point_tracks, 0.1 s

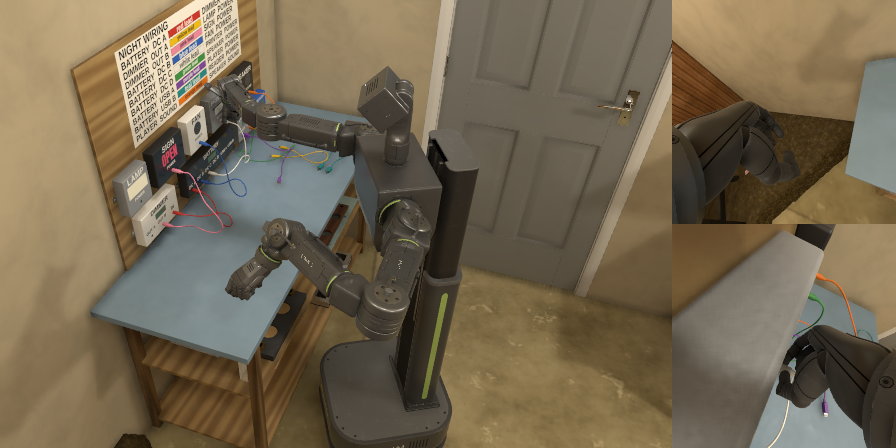R -407 -371 2208, -41 77 49, 37 -36 86, 0, tips 10 31 90, 15 48 93, 5 38 52, -8 35 47, -18 35 43. L -218 165 1450, -10 68 72, 86 -31 41, 12, tips 14 -22 91, 14 -57 91, 5 -36 62, -8 -34 56, -18 -33 50. Base. Camera 2120, 3 -77 -64
0: (234.6, 93.0, 2.149)
1: (222.5, 122.2, 2.200)
2: (225.4, 121.0, 2.217)
3: (0.010, 0.031, 0.090)
4: (0.015, 0.048, 0.093)
5: (0.005, 0.038, 0.052)
6: (-0.008, 0.035, 0.047)
7: (-0.018, 0.035, 0.043)
10: (243.7, 259.6, 1.364)
11: (250.3, 289.2, 1.457)
12: (238.3, 293.9, 1.444)
13: (0.014, -0.022, 0.091)
14: (0.014, -0.057, 0.091)
15: (0.005, -0.036, 0.062)
16: (-0.008, -0.034, 0.056)
17: (-0.018, -0.033, 0.050)
base: (0.000, 0.000, 0.000)

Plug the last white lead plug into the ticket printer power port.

0: (234.8, 93.4, 2.149)
1: (222.8, 122.7, 2.199)
2: (225.6, 121.5, 2.216)
3: (0.019, 0.054, 0.073)
4: (0.021, 0.023, 0.072)
6: (-0.009, 0.035, 0.047)
7: (-0.018, 0.035, 0.042)
10: (243.2, 259.5, 1.364)
11: (250.0, 289.1, 1.457)
12: (237.9, 293.8, 1.444)
